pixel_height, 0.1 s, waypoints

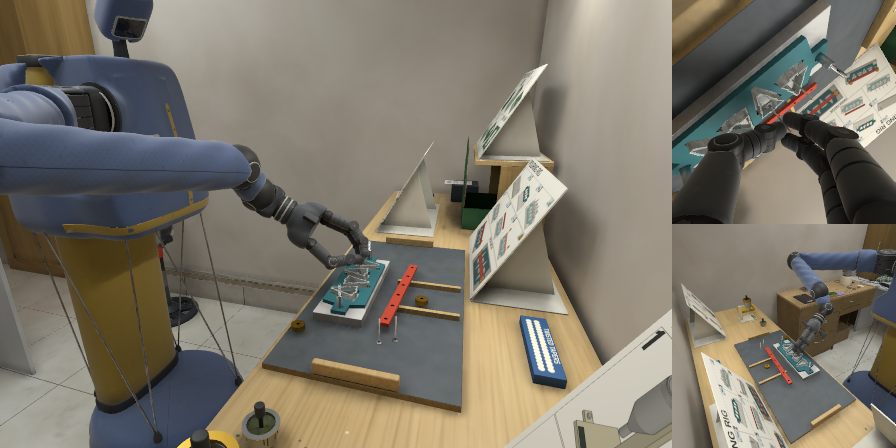R 45 335 797, 84 54 -7, 46 -64 61, 0, tips 0 -8 175, 15 7 177, -15 7 177. Base. Camera 428, 0 31 95, 100 2 0

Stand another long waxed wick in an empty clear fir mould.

R357257087501499502500t500502499i500499500m500500500 B500500500
